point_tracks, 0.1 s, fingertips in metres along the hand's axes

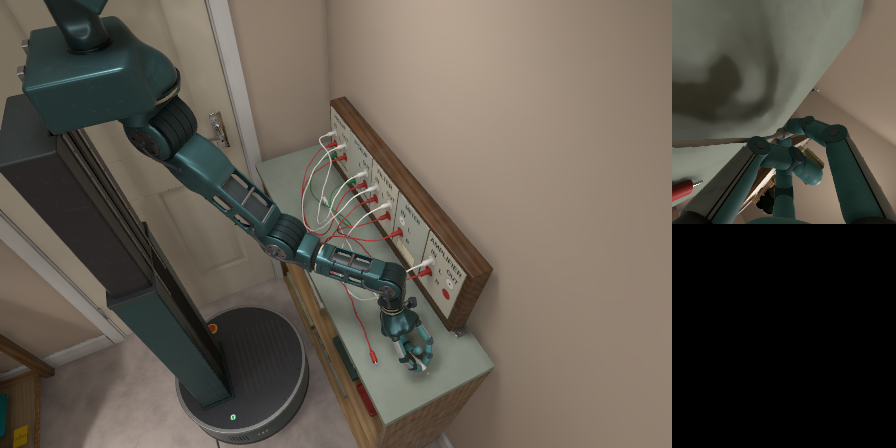R 206 341 985, 46 89 6, 33 -11 -94, 21, tips 0 30 106, 11 6 151, -12 7 152. Base. Camera 1864, -2 -64 -77
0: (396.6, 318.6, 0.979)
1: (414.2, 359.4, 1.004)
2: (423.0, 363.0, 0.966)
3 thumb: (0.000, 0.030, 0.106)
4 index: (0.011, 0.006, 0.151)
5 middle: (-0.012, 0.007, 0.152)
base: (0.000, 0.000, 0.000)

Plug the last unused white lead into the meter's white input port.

0: (396.9, 316.2, 0.946)
1: (420.0, 360.0, 0.954)
2: (425.6, 361.3, 0.929)
4 index: (-0.007, -0.003, 0.140)
5 middle: (0.006, -0.003, 0.140)
